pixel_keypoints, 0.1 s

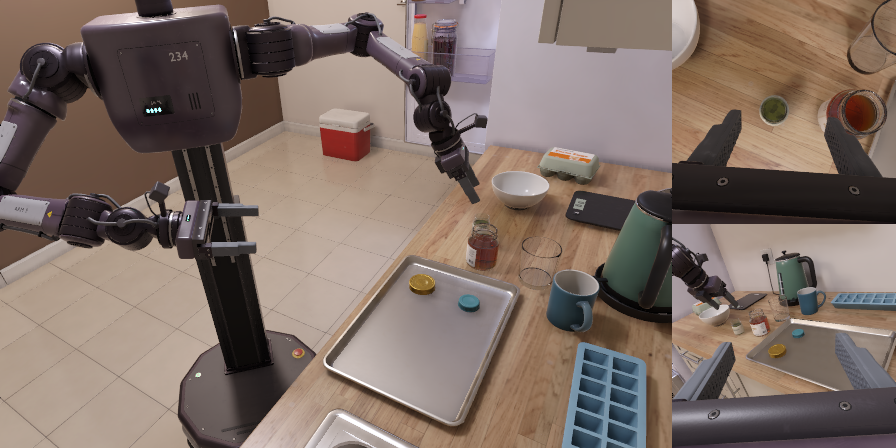R -153 8 828, 99 -1 11, 9 64 -76, 92. L 331 -83 1102, 55 77 33, -24 52 -82, 76. Camera 684, -7 -84 -53

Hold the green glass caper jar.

R373533548441508532435564537 L619402516637479524635449522
